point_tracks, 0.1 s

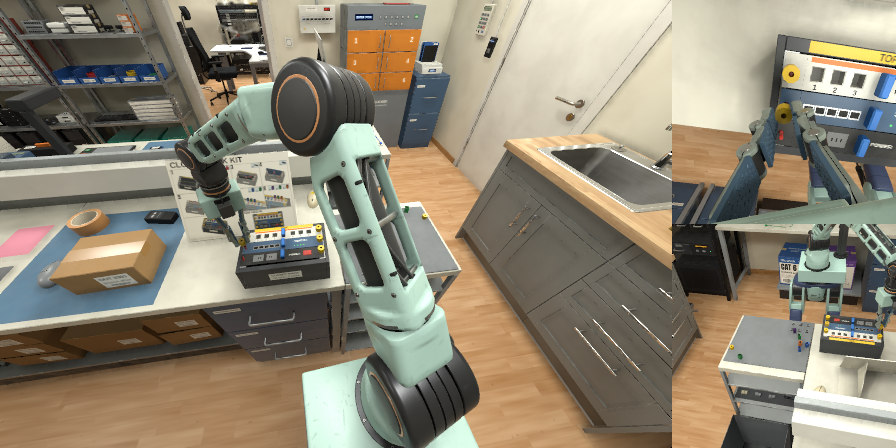R -289 42 676, 0 69 72, 85 -37 36, 19. Base. Camera 676, 0 -69 -72
0: (225.3, 207.3, 0.590)
1: (232.6, 239.6, 0.669)
2: (245.7, 234.4, 0.683)
base: (0.000, 0.000, 0.000)

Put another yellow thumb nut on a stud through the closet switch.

0: (225.9, 207.6, 0.590)
1: (236.3, 238.5, 0.673)
2: (243.0, 235.9, 0.680)
